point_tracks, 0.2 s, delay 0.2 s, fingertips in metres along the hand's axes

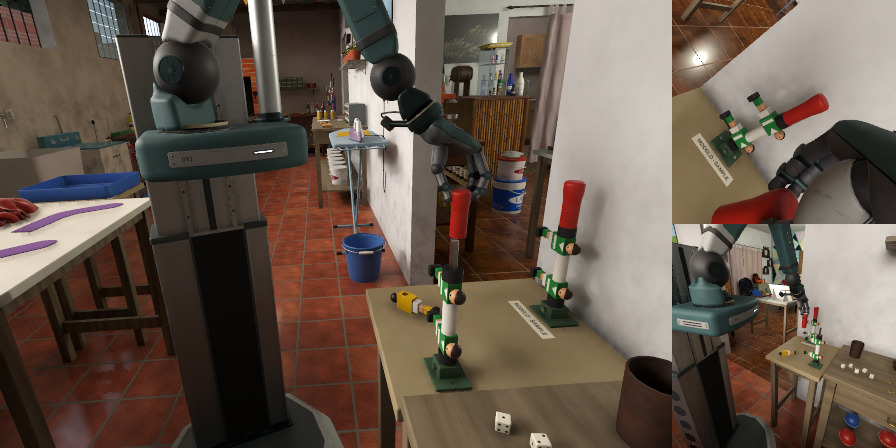R 223 -53 685, 8 99 10, 99 -9 10, 25, tips 15 27 124, 22 66 125, 5 68 125. Base. Camera 467, -4 -94 -33
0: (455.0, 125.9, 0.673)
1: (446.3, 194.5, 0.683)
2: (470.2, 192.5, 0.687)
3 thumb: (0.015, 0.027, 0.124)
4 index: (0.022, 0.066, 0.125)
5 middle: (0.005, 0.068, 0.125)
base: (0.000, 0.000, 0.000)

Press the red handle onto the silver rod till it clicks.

0: (459.0, 90.8, 0.589)
1: (449.7, 169.0, 0.602)
2: (469.1, 168.2, 0.601)
3 thumb: (0.023, 0.075, 0.097)
4 index: (0.020, 0.033, 0.109)
5 middle: (0.005, 0.048, 0.117)
